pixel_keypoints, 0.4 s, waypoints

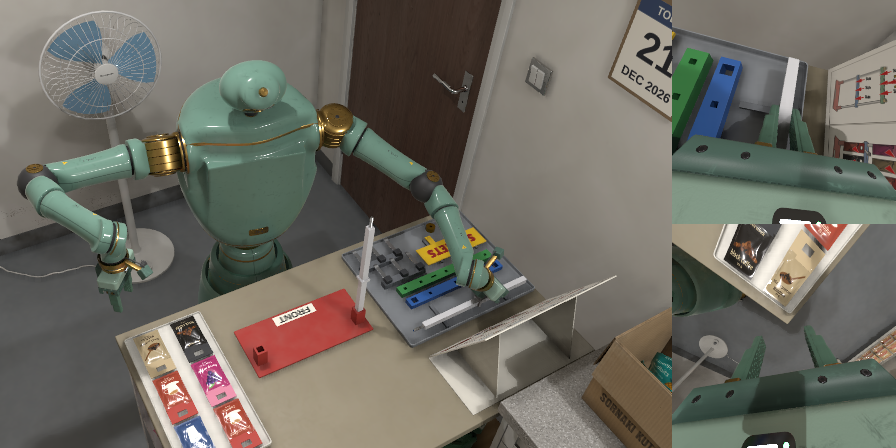R -519 178 1721, -6 71 70, -16 69 -71, 55. L 467 186 2002, 57 28 77, 50 62 -60, 16. Base. Camera 1543, 7 -71 -70

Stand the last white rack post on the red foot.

R280558500 L648568486668587489664580485 B500500500
